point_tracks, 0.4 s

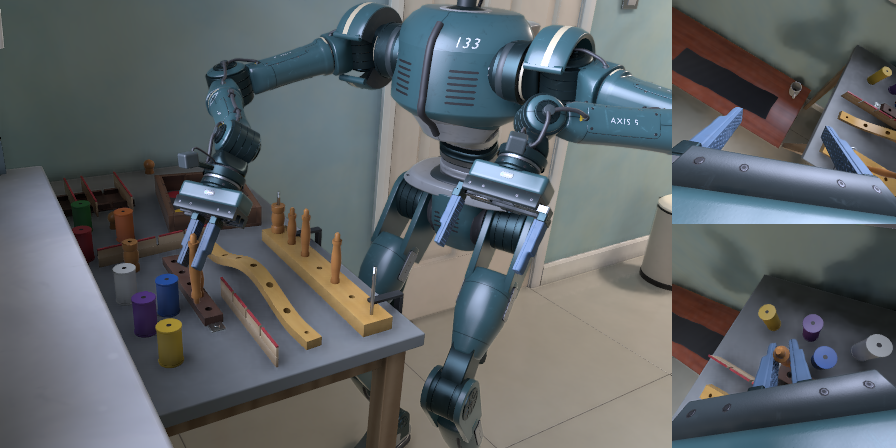R -225 56 1003, -30 91 -27, -92 -20 35, 16. L 198 36 885, -44 89 -14, -77 -29 57, 110. Base. Camera 586, 5 -91 -41
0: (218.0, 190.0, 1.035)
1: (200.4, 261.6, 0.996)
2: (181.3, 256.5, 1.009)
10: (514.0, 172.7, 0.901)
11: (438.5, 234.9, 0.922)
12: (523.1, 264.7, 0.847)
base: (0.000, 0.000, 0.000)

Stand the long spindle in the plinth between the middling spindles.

0: (250.8, 155.6, 1.047)
1: (227.4, 223.6, 1.014)
2: (217.0, 220.7, 1.022)
10: (514.1, 172.8, 0.901)
11: (438.7, 235.0, 0.922)
12: (523.2, 264.7, 0.847)
